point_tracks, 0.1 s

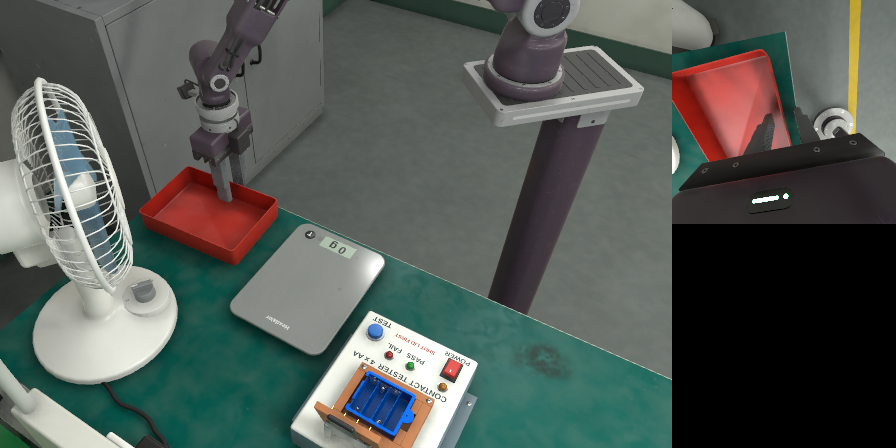R -191 -68 1058, 1 70 72, 47 -64 61, 35. Camera 741, 0 -70 -72
0: (221.4, 132.8, 0.972)
1: (222.3, 194.9, 1.041)
2: (239.7, 176.9, 1.075)

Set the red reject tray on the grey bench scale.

0: (221.4, 133.4, 0.975)
1: (222.0, 195.3, 1.043)
2: (239.4, 177.3, 1.078)
